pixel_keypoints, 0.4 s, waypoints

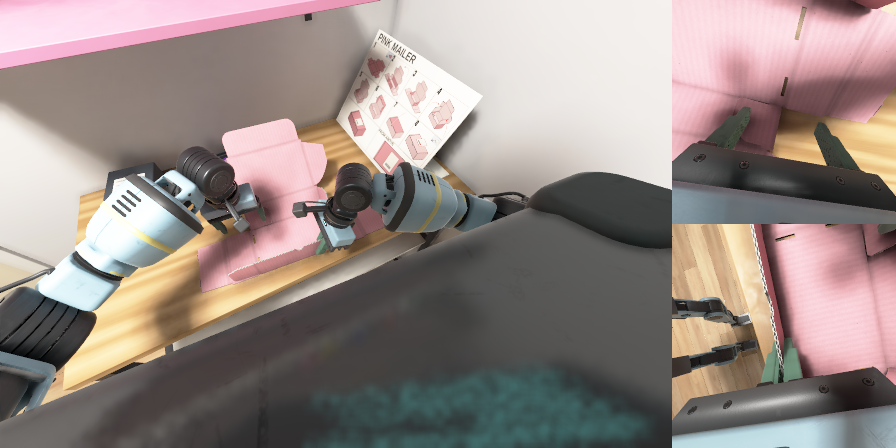R -39 60 588, -35 61 71, -38 -78 49, 3. L -240 -4 612, -4 43 90, -92 33 -20, 90. Base. Camera 1355, 0 -54 -84

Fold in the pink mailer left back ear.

R500489500486542496481528502 L377465411374518422423493427 B500500500
